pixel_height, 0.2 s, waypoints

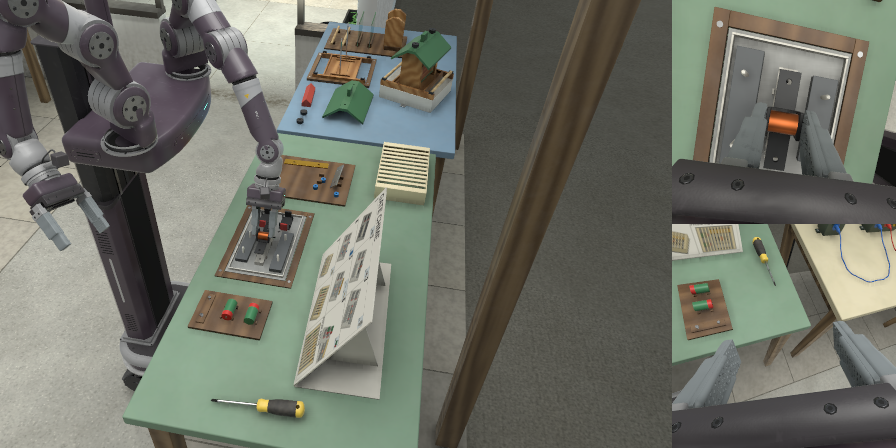R -477 762 804, 58 65 -49, -36 -33 -87, 94. L -151 997 1088, -7 92 -39, -99 -1 17, 35. Base. Camera 1074, 3 66 75, 100 -5 0

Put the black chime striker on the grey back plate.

R082233311500500500500 L263234064500501500494 B500500500
